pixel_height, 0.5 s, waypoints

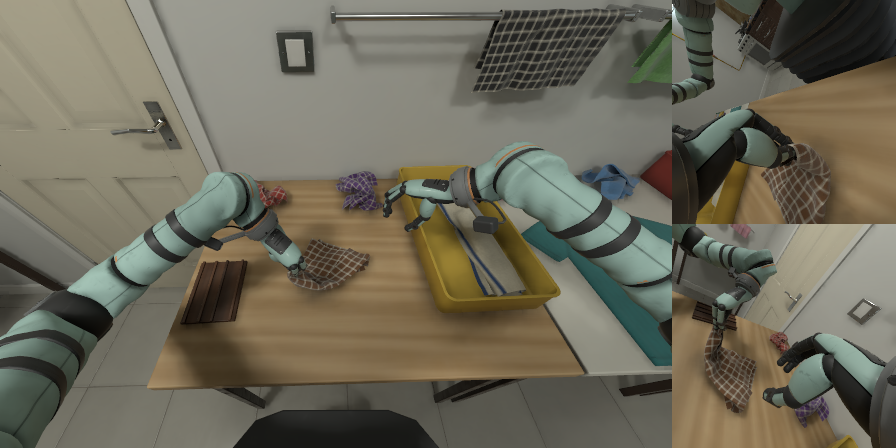R 122 346 325, -31 95 1, -77 -26 59, 35, tips 13 16 105, 18 63 106, 3 63 105. L -88 451 275, 9 98 15, -83 0 56, 0, tips 15 -40 103, 19 -45 106, 4 -34 103. Base. Head 0 40. Camera 559, 0 74 67, 100 0 0

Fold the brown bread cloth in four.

R398218212500500500501t500501500i500500500m500500500 L305269108500500500501t502472482i496527485m501508494 B500526500
